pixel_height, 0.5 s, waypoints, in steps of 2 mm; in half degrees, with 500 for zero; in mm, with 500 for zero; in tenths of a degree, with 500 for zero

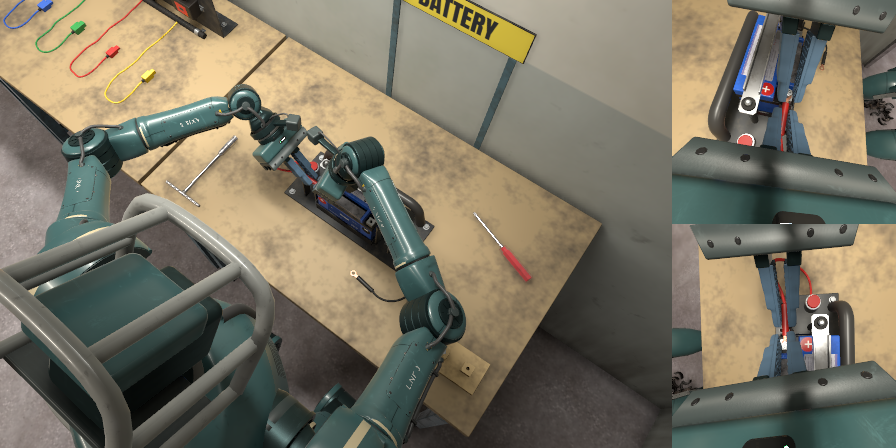R -65 964 500, -40 89 22, 46 -1 89, 9. L -93 975 523, 56 71 -43, -61 0 -79, 9. Base. Camera 1861, -3 92 39, 100 4 0

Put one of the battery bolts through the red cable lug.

R321183448499543499498 L308176443500500500492 B500500500
